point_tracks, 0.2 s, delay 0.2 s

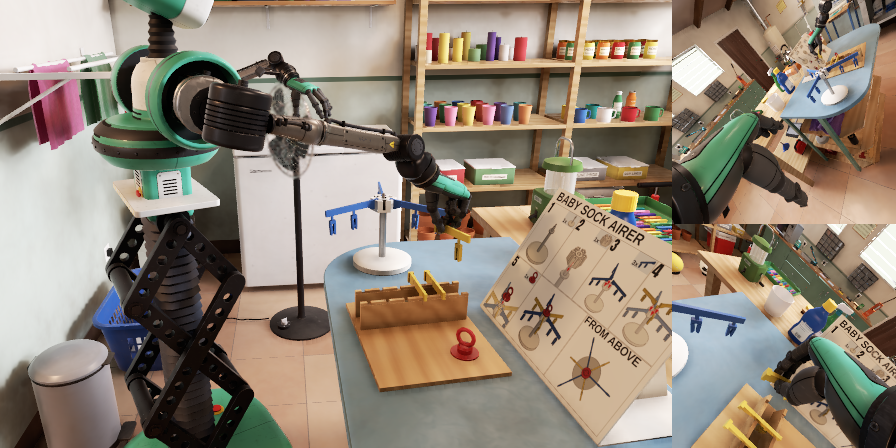R 229 3 1126, 8 90 43, 91 -24 33, 2, tips 15 38 124, 24 54 126, 6 55 125, -9 41 57, -21 41 52. L -84 -336 1700, 20 96 18, -75 3 67, 96, tips 15 12 123, 21 -106 124, 4 -106 125, -13 -107 122, -28 -104 102. Base. Camera 585, -1 -94 -35
0: (444.6, 170.8, 1.075)
1: (439.7, 225.9, 1.123)
2: (448.4, 223.4, 1.130)
3: (0.015, 0.038, 0.124)
4: (0.024, 0.054, 0.126)
5: (0.006, 0.055, 0.125)
6: (-0.009, 0.041, 0.057)
7: (-0.021, 0.041, 0.052)
10: (300.3, 78.7, 1.679)
11: (295.6, 120.0, 1.739)
12: (321.7, 113.9, 1.661)
13: (0.015, 0.012, 0.123)
14: (0.021, -0.106, 0.124)
15: (0.004, -0.106, 0.125)
16: (-0.013, -0.107, 0.122)
17: (-0.028, -0.104, 0.102)
base: (0.000, 0.000, 0.000)

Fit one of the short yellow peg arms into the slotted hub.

0: (433.2, 148.5, 1.099)
1: (427.2, 203.4, 1.146)
2: (430.3, 199.9, 1.162)
3: (0.016, 0.050, 0.120)
4: (0.022, 0.048, 0.124)
5: (0.006, 0.051, 0.123)
6: (-0.010, 0.042, 0.056)
7: (-0.021, 0.042, 0.051)
10: (300.4, 78.7, 1.679)
11: (295.7, 120.0, 1.739)
12: (321.8, 113.9, 1.661)
